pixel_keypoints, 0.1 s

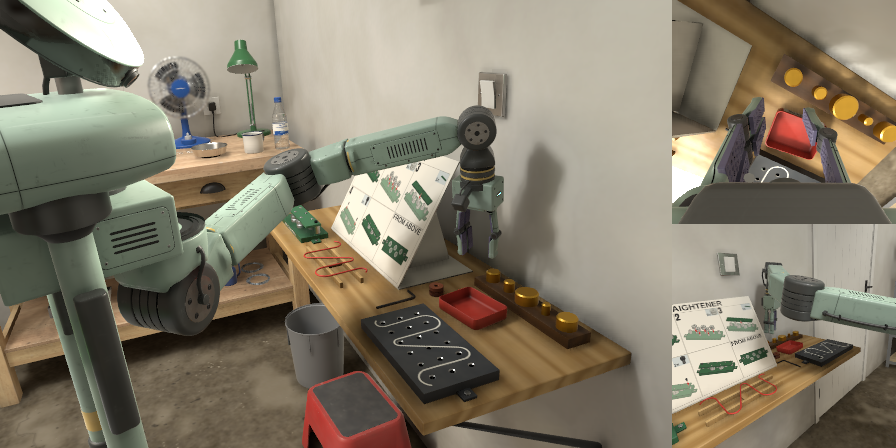R 289 44 1048, 14 89 43, 76 18 -62, 47. Base. Camera 536, -6 -94 -35

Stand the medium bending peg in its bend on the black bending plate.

R644453512630527513660537514 B500500500
